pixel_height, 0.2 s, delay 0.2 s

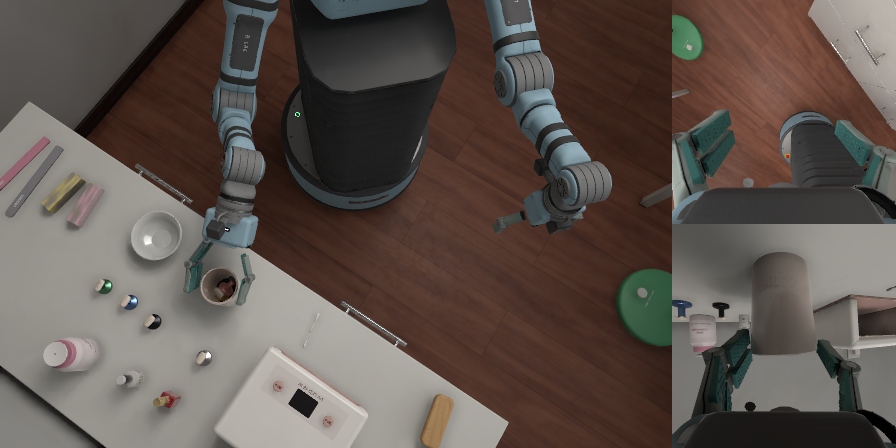R -213 919 119, -24 41 -88, 96 -5 -28, 84. L 385 969 260, 0 100 0, -98 0 -20, 120. Camera 1007, 0 97 26, 100 0 0

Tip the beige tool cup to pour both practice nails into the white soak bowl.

R217290078496500502502
